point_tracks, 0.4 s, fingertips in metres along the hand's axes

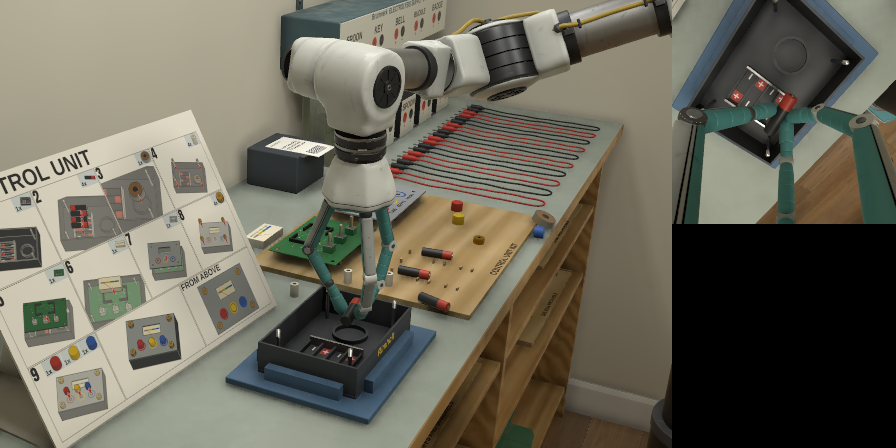R 24 104 1158, -2 90 43, 96 14 -25, 8, tips 0 -15 199, 4 7 198, -5 7 197. Base. Camera 616, 5 -93 -37
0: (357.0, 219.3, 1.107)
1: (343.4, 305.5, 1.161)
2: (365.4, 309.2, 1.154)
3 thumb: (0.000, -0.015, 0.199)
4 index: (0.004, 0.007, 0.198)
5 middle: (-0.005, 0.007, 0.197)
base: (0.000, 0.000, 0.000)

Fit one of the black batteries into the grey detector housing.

0: (354.4, 225.2, 1.089)
1: (344.4, 312.2, 1.144)
2: (359.4, 316.0, 1.137)
3 thumb: (0.000, -0.002, 0.195)
4 index: (-0.003, -0.002, 0.193)
5 middle: (0.002, -0.001, 0.193)
